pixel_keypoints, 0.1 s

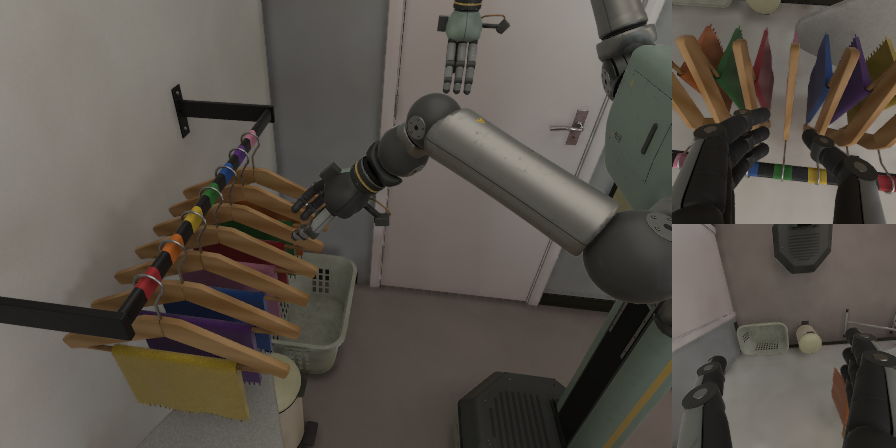R 288 -356 1031, 0 80 61, -16 60 -79, 126, tips 0 -75 145, 23 74 147, 0 74 147, -23 74 147. L -58 -2 775, -68 46 57, -20 63 -75, 36, tips 0 30 145, 23 -24 147, 0 -24 147, -23 -24 147. Base. Camera 1729, 0 -80 -60

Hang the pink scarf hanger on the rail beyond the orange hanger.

R626198500 L503447504453509506461484501t500497500i500501500m500501500r500501500 B500500500
